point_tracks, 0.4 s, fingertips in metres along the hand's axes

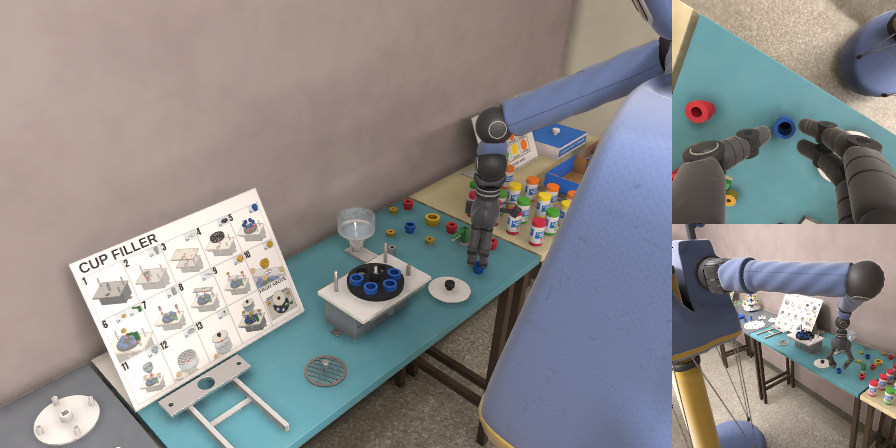R 382 81 1607, 2 86 51, -34 49 -80, 35, tips 0 -29 176, 15 28 177, -15 29 178. Base. Camera 961, -1 -86 -52
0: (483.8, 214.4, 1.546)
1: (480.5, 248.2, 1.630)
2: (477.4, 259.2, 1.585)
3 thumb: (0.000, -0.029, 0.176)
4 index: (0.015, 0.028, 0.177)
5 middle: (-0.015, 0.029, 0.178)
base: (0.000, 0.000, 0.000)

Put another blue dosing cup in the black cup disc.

0: (482.8, 222.3, 1.558)
1: (479.3, 255.3, 1.642)
2: (476.2, 266.4, 1.598)
3 thumb: (0.000, -0.030, 0.177)
4 index: (0.015, 0.028, 0.178)
5 middle: (-0.015, 0.028, 0.179)
